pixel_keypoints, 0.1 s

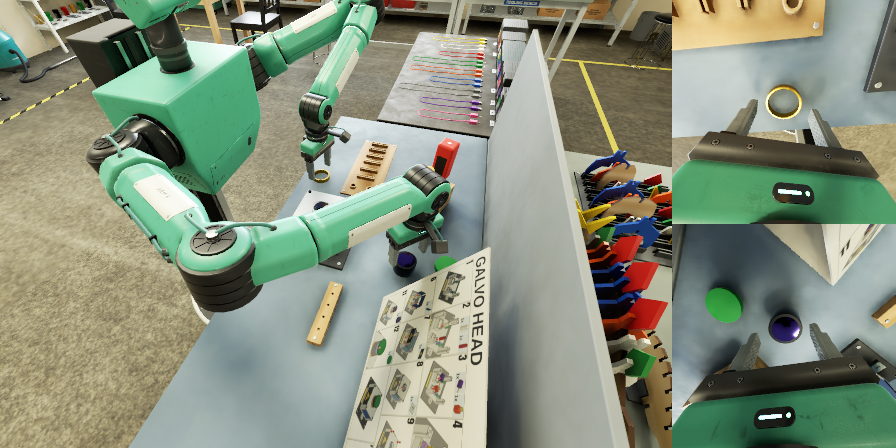R 171 70 722, 4 65 76, -90 35 -26, 74. L -53 -179 992, 2 65 76, -57 63 -53, 76. Base. Camera 666, -3 -66 -75

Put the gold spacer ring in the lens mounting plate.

R579493500 L482373507 B500500500
